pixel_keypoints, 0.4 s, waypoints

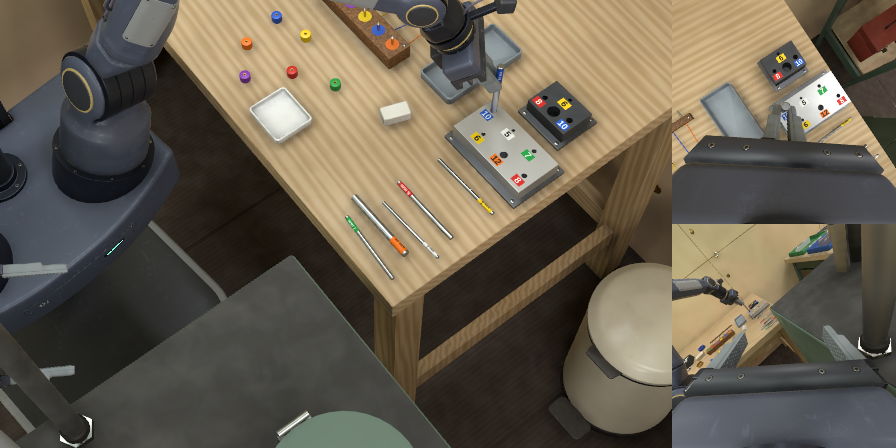R -329 115 1249, 95 -6 31, 9 99 -8, 110. L 230 -212 1538, 53 40 75, -3 89 -46, 9. Camera 1383, -4 -46 -88

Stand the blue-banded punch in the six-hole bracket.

R130655500222561500230722500 L617228508653300509653284506
